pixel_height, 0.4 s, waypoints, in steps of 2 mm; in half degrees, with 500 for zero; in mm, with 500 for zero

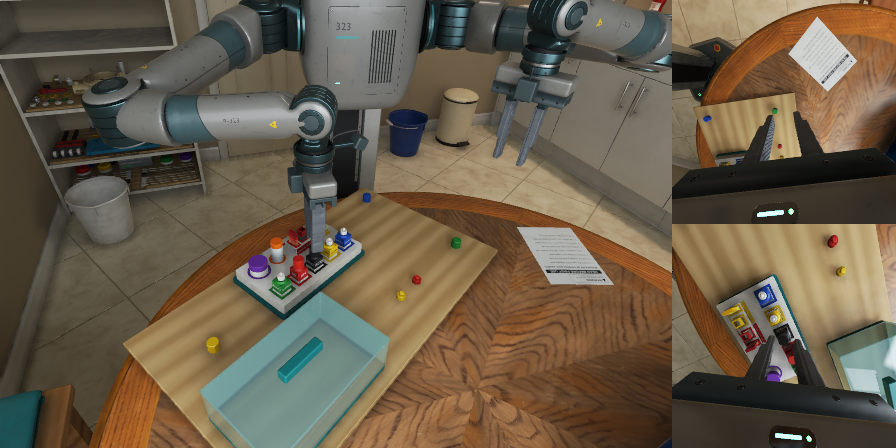R -27 508 605, 0 100 0, 28 0 -96, 35. L 361 372 719, 0 100 0, 76 0 -65, 36. Camera 1382, 2 61 79, 100 -3 0

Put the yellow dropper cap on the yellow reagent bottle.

R285245450500431500500 L509154505
